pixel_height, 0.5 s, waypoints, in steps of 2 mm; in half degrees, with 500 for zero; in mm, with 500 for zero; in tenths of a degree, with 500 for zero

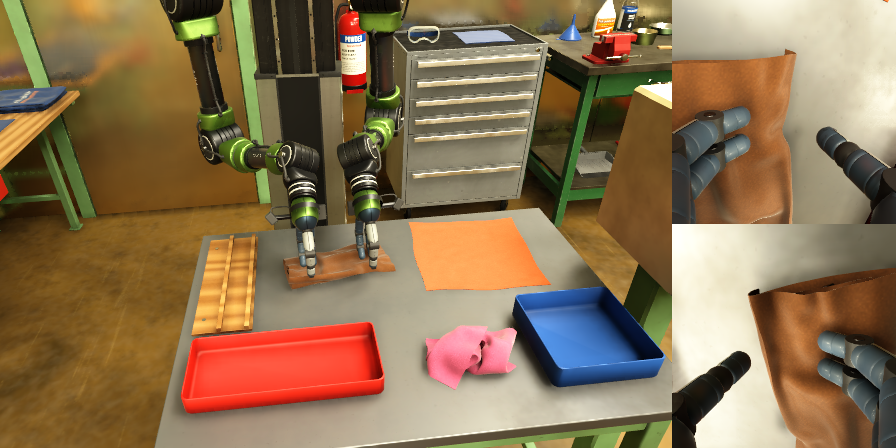R -85 669 876, 4 95 -30, -15 31 94, 50, tips 0 -34 145, 12 33 146, -12 33 147. L 50 671 902, 4 95 -31, 16 -31 -94, 50, tips 0 34 146, 12 -33 147, -12 -33 147. Base. Camera 1560, -2 54 84, 100 4 0

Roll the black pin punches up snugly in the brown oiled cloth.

R308262448500500500502t500500500i500500500m500504500 L370254447500500500501t500500500i500500500m500497501 B500500500
